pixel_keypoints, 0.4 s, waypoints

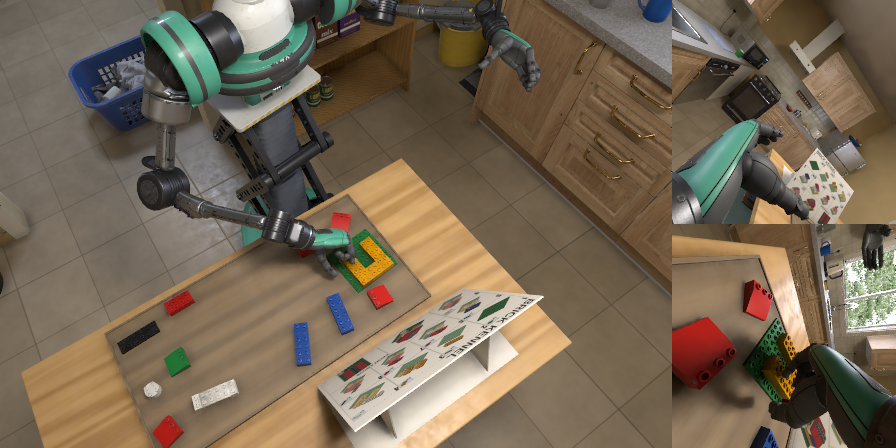R 17 101 1190, 36 80 48, 80 -53 29, 24, tips 15 19 124, 14 73 124, 6 43 74, -10 40 66, -22 39 59. L 401 -355 1145, -43 79 -43, -90 -37 23, 96, tips 15 12 123, 21 -106 124, 4 -106 125, -13 -107 122, -28 -104 102. Base. Camera 2014, -4 -50 -86

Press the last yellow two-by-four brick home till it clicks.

R489504503497571503513554506t500500500i503504502m500500500r500500499l501499500 L684226499646264499695286500 B500500500
